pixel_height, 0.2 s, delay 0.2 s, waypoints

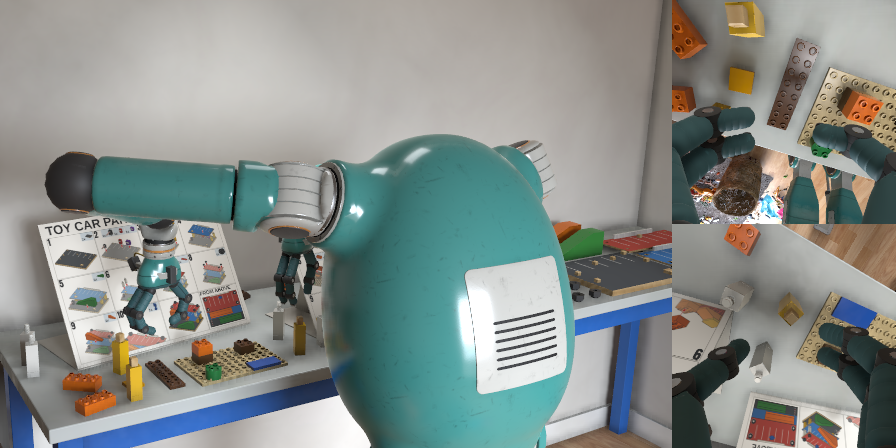R -63 584 1698, 0 100 0, -49 0 -87, 58, tips 0 -38 146, 12 37 146, -12 37 147. L -319 613 1549, 0 100 0, 65 0 76, 43, tips 0 31 130, 12 -29 131, -12 -30 131. Base. Camera 714, 1 25 97, 100 -3 0

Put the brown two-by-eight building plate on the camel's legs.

R341287130500464499501t500500500i500500501m500500500 L163336083500532500499t500501500i500499501m500500500 B500500500
